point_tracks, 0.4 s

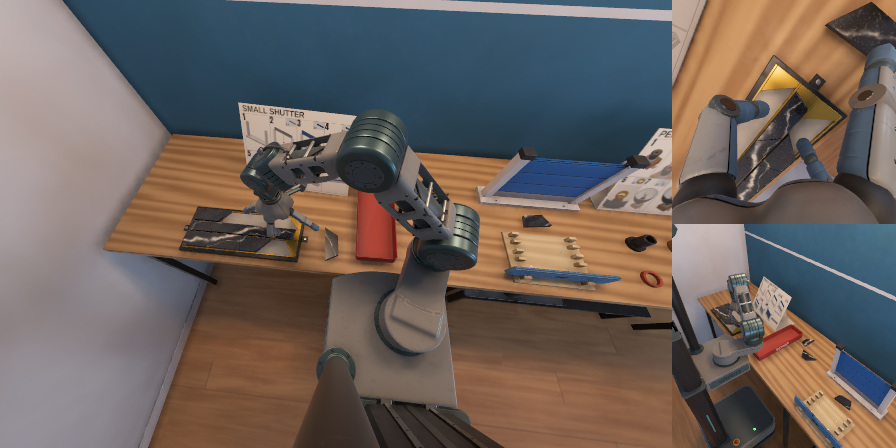R -184 -10 760, -3 41 91, -24 88 -41, 59, tips 0 -39 158, 121 0 141, 0 39 157, -122 0 139. Base. Head 6 63. Camera 1532, 0 -45 -89
0: (273.0, 202.3, 0.651)
1: (284.6, 209.9, 0.776)
2: (276.6, 230.4, 0.744)
3: (0.000, -0.039, 0.158)
4: (0.121, 0.000, 0.141)
5: (0.000, 0.039, 0.157)
6: (-0.122, 0.000, 0.139)
base: (0.000, 0.000, 0.000)
head: (0.097, 1.100)

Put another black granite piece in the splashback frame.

0: (313.5, 194.6, 0.636)
1: (319.4, 197.6, 0.763)
2: (300.4, 214.2, 0.740)
3: (0.000, -0.043, 0.158)
4: (0.124, 0.000, 0.138)
5: (0.000, 0.044, 0.157)
6: (-0.124, 0.000, 0.138)
head: (0.095, 1.099)
